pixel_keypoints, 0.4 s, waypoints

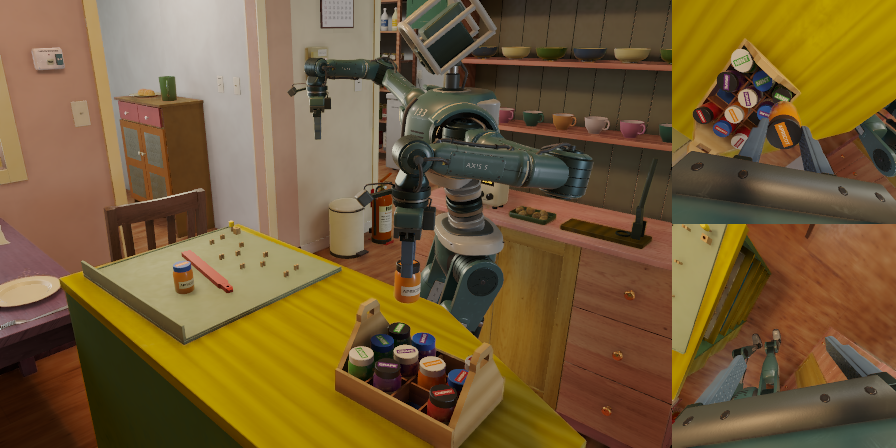R -60 -307 1777, 1 94 34, -2 -34 94, 110. L 134 77 988, 1 94 34, 21 -34 92, 42. Base. Camera 624, -1 -94 -34

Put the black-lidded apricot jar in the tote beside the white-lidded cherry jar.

R480308500481368500481357500 L612506437606591437611611442 B500500500
